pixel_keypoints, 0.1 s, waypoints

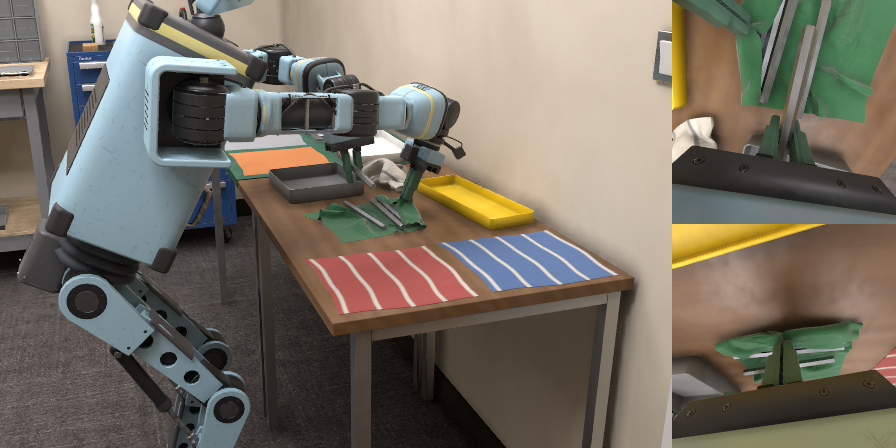R 167 -69 1830, -35 91 21, 41 35 -84, 2. L 44 -115 1885, 14 95 27, -91 23 -33, 14. Base. Camera 1381, -1 -94 -34

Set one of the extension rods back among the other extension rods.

R588383500568452499571456502 L512359489519434486528430485 B500500500
